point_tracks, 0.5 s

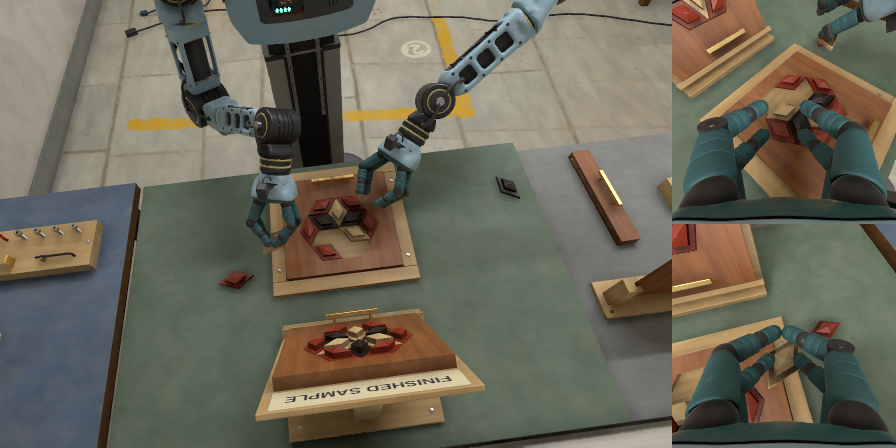R -127 30 826, -8 96 27, -99 -11 10, 0, tips 19 -10 128, 19 6 127, -19 18 131, -19 -18 131. L 78 -60 862, -51 81 27, -73 -58 37, 32, tips 19 24 131, 19 -24 131, -19 -24 131, -19 25 131. Base. Camera 1653, -4 -49 -87
0: (274.1, 178.7, 0.793)
1: (276.6, 238.4, 0.825)
2: (266.8, 237.3, 0.827)
3: (0.019, -0.010, 0.128)
4: (0.019, 0.006, 0.127)
5: (-0.019, 0.018, 0.131)
6: (-0.019, -0.018, 0.131)
10: (404.7, 144.4, 0.829)
11: (363.2, 187.3, 0.871)
12: (382.1, 201.1, 0.852)
13: (0.019, 0.024, 0.131)
14: (0.019, -0.024, 0.131)
15: (-0.019, -0.024, 0.131)
16: (-0.019, 0.025, 0.131)
base: (0.000, 0.000, 0.000)

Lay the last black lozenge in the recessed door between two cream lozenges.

0: (332.6, 169.6, 0.818)
1: (322.8, 227.0, 0.850)
2: (314.0, 223.9, 0.855)
4: (0.019, 0.005, 0.127)
5: (-0.019, 0.006, 0.127)
6: (-0.019, -0.007, 0.127)
10: (424.4, 131.5, 0.841)
11: (397.2, 185.7, 0.870)
12: (421.4, 191.7, 0.859)
13: (0.019, 0.023, 0.131)
base: (0.000, 0.000, 0.001)
